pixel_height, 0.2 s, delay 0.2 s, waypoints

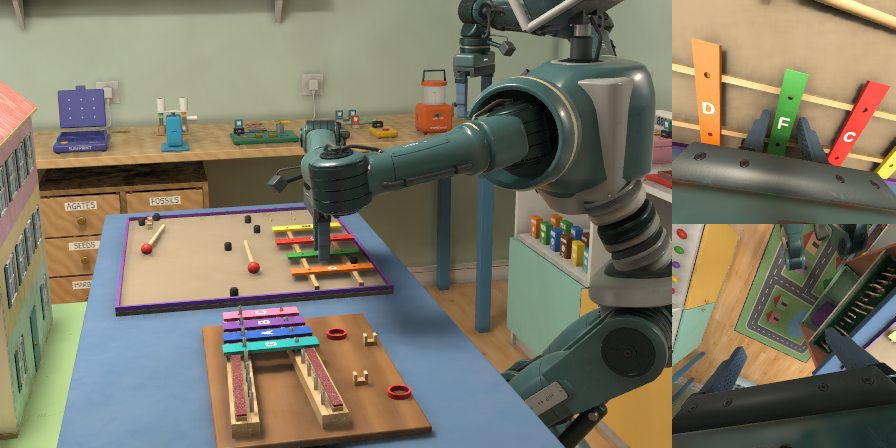R 297 277 1951, 0 100 0, -55 0 -84, 110. L -34 478 1569, -1 100 0, -19 0 98, 38. Base. Camera 505, 0 26 96, 100 2 0

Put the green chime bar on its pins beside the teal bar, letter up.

L321249028501500499462 B500500500
